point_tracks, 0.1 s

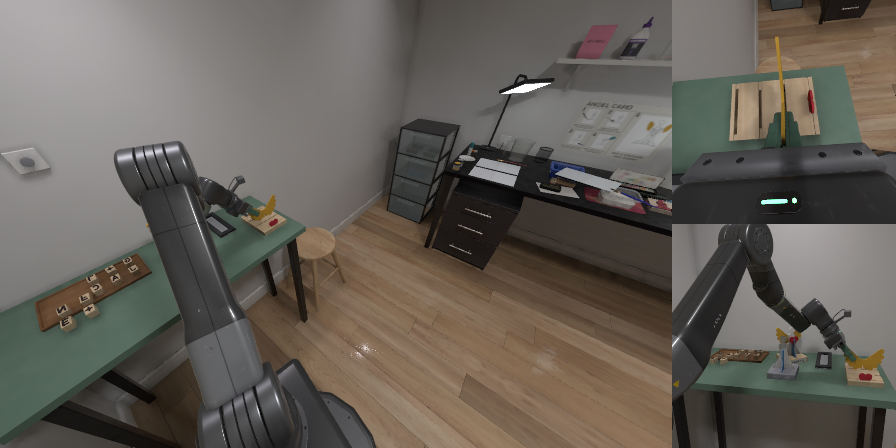R -335 -46 930, 40 29 87, 78 39 -49, 4. Base. Camera 1425, 0 -78 -62
0: (231.3, 201.0, 0.825)
1: (252.7, 210.9, 0.936)
2: (256.1, 213.0, 0.924)
base: (0.000, 0.000, 0.000)

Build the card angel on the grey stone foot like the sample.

0: (223.8, 195.9, 0.794)
1: (247.1, 206.9, 0.904)
2: (250.1, 208.7, 0.894)
